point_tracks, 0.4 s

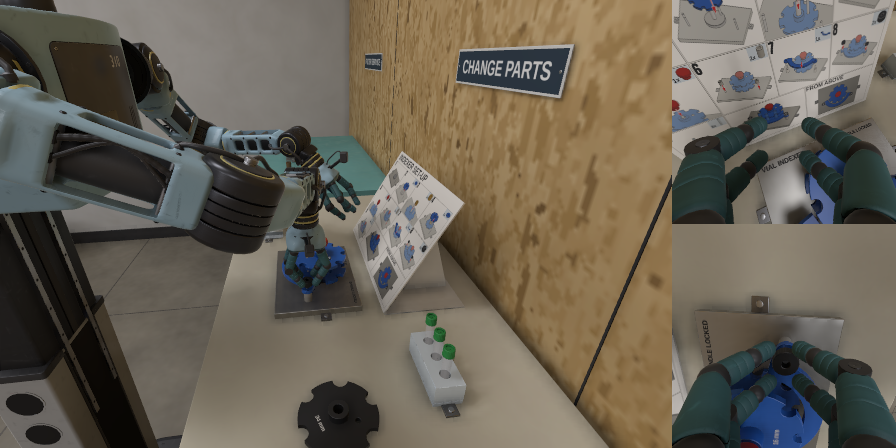R -64 119 780, 1 90 44, -98 9 -17, 14, tips 19 -15 131, 19 15 131, -19 16 131, -19 -15 131. L 34 -43 914, 63 75 18, -26 43 -87, 31, tips 19 24 131, 19 -23 131, -19 -24 131, -19 23 131. Base. Camera 1378, -1 -90 -44
0: (304.0, 228.3, 0.727)
1: (314.2, 274.7, 0.782)
2: (299.2, 276.5, 0.777)
3: (0.019, -0.015, 0.131)
4: (0.019, 0.015, 0.131)
5: (-0.019, 0.016, 0.131)
6: (-0.019, -0.015, 0.131)
10: (318.7, 171.6, 0.892)
11: (345.5, 210.7, 0.892)
12: (349.8, 203.3, 0.936)
13: (0.019, 0.024, 0.131)
14: (0.019, -0.023, 0.131)
15: (-0.019, -0.024, 0.131)
16: (-0.019, 0.023, 0.131)
base: (0.000, 0.000, 0.000)

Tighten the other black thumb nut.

0: (304.4, 230.1, 0.729)
1: (310.5, 273.4, 0.796)
2: (303.1, 281.3, 0.768)
3: (0.019, -0.016, 0.131)
6: (-0.019, -0.016, 0.131)
10: (318.7, 171.6, 0.892)
11: (345.4, 210.7, 0.892)
12: (349.8, 203.3, 0.936)
13: (0.019, 0.023, 0.131)
14: (0.019, -0.023, 0.132)
15: (-0.019, -0.023, 0.131)
